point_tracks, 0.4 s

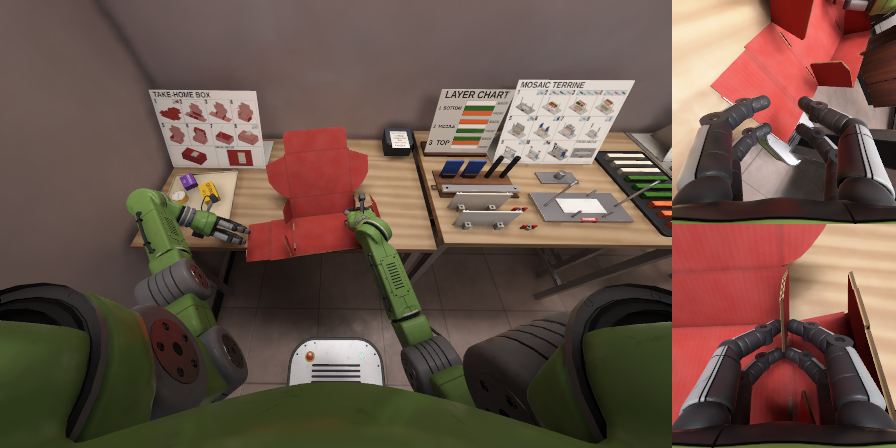R 72 -36 824, -10 -25 96, 99 -11 7, 2, tips 19 -7 147, 18 11 147, -18 7 146, -18 -8 146. L -313 36 748, 73 35 59, 55 20 -81, 30, tips 18 23 147, 18 -23 146, -18 -23 146, -18 23 147. Base. Head 0 57. Camera 720, 0 -54 -84
0: (361.6, 221.2, 0.708)
1: (351.6, 213.6, 0.823)
2: (357.6, 212.9, 0.825)
3: (0.019, -0.007, 0.147)
4: (0.018, 0.011, 0.147)
5: (-0.018, 0.007, 0.146)
6: (-0.018, -0.008, 0.146)
10: (202.5, 221.0, 0.678)
11: (242.9, 235.5, 0.728)
12: (239.7, 231.9, 0.768)
13: (0.018, 0.023, 0.147)
14: (0.018, -0.023, 0.146)
15: (-0.018, -0.023, 0.146)
16: (-0.018, 0.023, 0.147)
base: (0.000, 0.000, 0.000)
head: (0.001, 1.002)

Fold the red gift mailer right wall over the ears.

0: (359.8, 214.9, 0.707)
1: (345.9, 220.3, 0.823)
2: (362.2, 218.3, 0.828)
3: (0.019, -0.030, 0.146)
4: (0.018, 0.032, 0.146)
5: (-0.018, 0.030, 0.146)
6: (-0.018, -0.031, 0.146)
10: (221.7, 211.4, 0.720)
11: (257.6, 228.1, 0.766)
12: (258.0, 218.8, 0.802)
13: (0.018, 0.022, 0.146)
16: (-0.018, 0.023, 0.146)
